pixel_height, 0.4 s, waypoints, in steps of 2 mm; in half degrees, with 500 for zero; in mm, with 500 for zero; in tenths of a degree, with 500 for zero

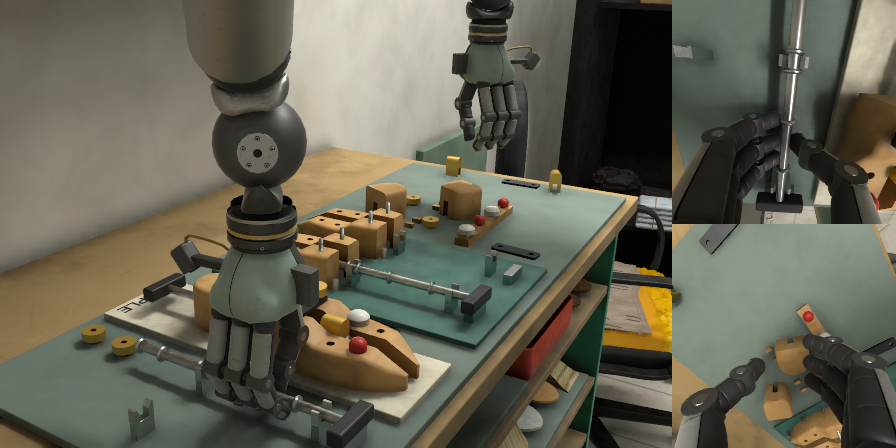R 235 283 1201, -1 100 0, 42 0 -91, 38, tips 0 -29 145, 23 28 147, 0 27 147, -23 28 147. L -61 382 603, 0 100 0, 53 0 85, 5, tips 0 13 145, 23 -12 147, 0 -9 146, -23 -9 147. Base. Camera 1320, 0 34 94, 100 -1 0

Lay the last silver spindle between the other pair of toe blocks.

R479134518500500500501t500499500i500500500m500500500r500500500 L270348489500500500495t500481490i500511496m500508497r500512495 B500500500
